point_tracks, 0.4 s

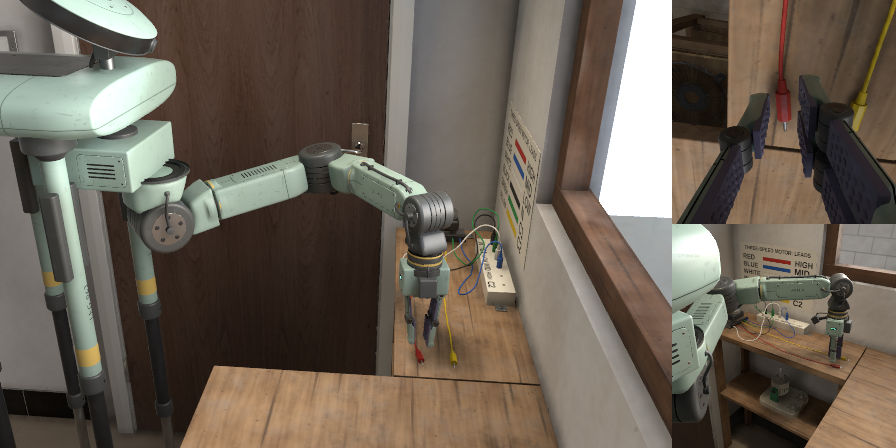R 159 207 1265, -1 93 37, 100 -1 5, 20. Base. Camera 769, 1 -91 -42
0: (422.7, 275.6, 1.220)
1: (408.7, 332.9, 1.264)
2: (429.5, 332.4, 1.266)
base: (0.000, 0.000, 0.000)

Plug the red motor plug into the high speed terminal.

0: (420.5, 284.6, 1.227)
1: (407.3, 341.5, 1.271)
2: (427.8, 340.2, 1.275)
